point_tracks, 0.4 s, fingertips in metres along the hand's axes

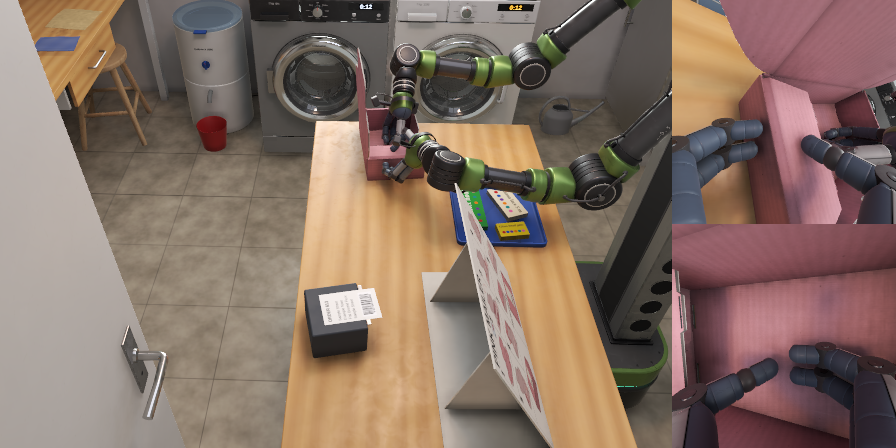R 152 -218 1694, -22 89 39, -16 -43 89, 9, tips 0 -14 129, 12 13 131, -12 12 131. L 138 -172 1575, -58 7 82, 24 -94 25, 36, tips 0 24 129, 12 -27 130, -12 -31 131. Base. Camera 1025, 0 -72 -69
0: (400.7, 103.2, 1.646)
1: (390.7, 146.6, 1.681)
2: (388.2, 143.3, 1.707)
3 thumb: (0.000, -0.014, 0.129)
4 index: (0.012, 0.013, 0.131)
5 middle: (-0.012, 0.012, 0.131)
10: (419.9, 149.0, 1.477)
11: (390.4, 146.9, 1.582)
12: (385.7, 166.5, 1.568)
13 thumb: (0.000, 0.024, 0.129)
14 index: (0.012, -0.027, 0.130)
15 middle: (-0.012, -0.031, 0.131)
base: (0.000, 0.000, 0.000)

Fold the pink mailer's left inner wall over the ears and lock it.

0: (400.4, 109.0, 1.659)
1: (391.2, 152.5, 1.687)
2: (388.1, 148.7, 1.720)
3 thumb: (0.000, -0.015, 0.130)
5 middle: (-0.012, 0.026, 0.140)
10: (416.3, 142.9, 1.503)
11: (383.7, 155.6, 1.599)
12: (382.7, 170.5, 1.574)
13 thumb: (0.000, 0.021, 0.128)
14 index: (0.012, -0.021, 0.130)
15 middle: (-0.012, -0.027, 0.130)
